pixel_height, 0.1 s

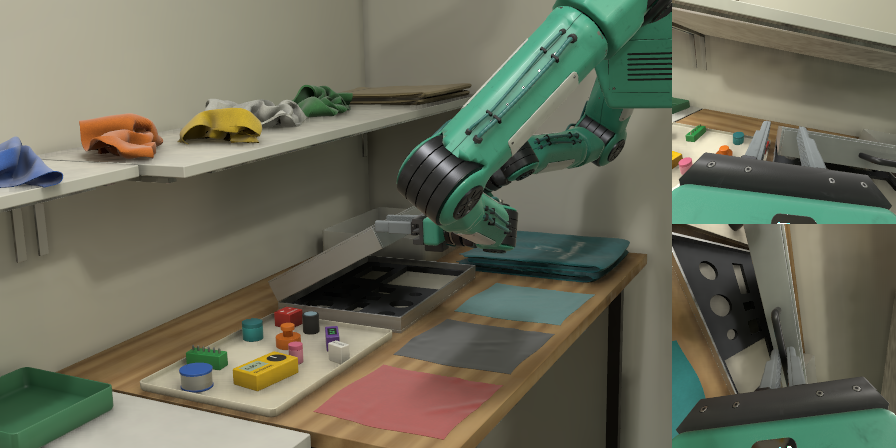R 179 391 1873, -73 56 39, -49 -83 27, 10. L 80 376 1700, -88 3 47, 47 0 88, 40. Base. Camera 585, -1 21 98, 100 4 0

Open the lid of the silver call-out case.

R424201212503500505498 L386223210 B500500500
